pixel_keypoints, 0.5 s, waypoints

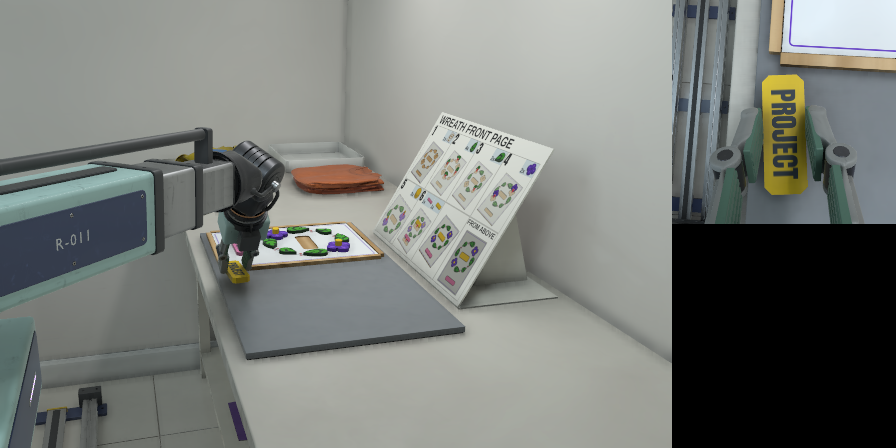R -174 65 1206, -23 63 74, 92 -10 37, 29. Base. Camera 476, 2 -96 -30

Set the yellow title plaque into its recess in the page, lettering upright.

R469435638448497632470495627
